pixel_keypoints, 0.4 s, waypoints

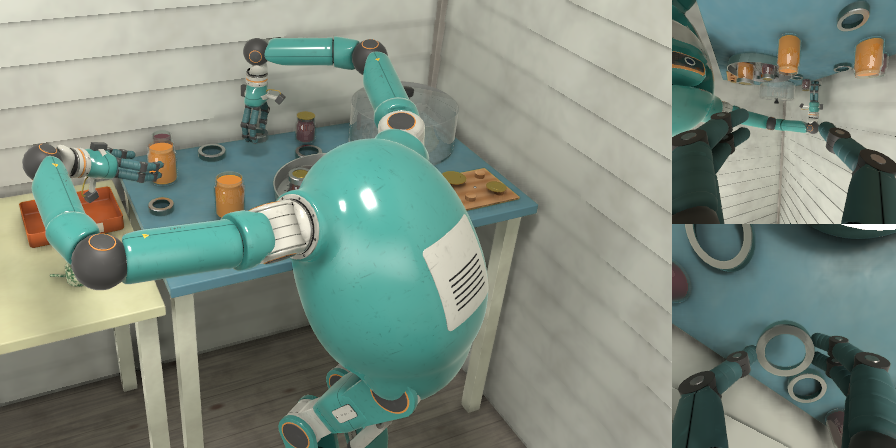R -221 -258 2140, -6 83 55, -33 51 -79, 56, tips 0 -36 145, 12 37 147, -12 37 146. L -414 -132 1632, 60 -7 79, -75 -39 54, 77, tips 0 48 146, 12 -47 147, -12 -46 146. Base. Camera 1058, 5 -83 -55

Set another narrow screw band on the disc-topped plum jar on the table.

R463257528464310524457322530t500514497i500489498m500489498 L259407500292394501322420499t500500499i500500500m500500500 B500500500
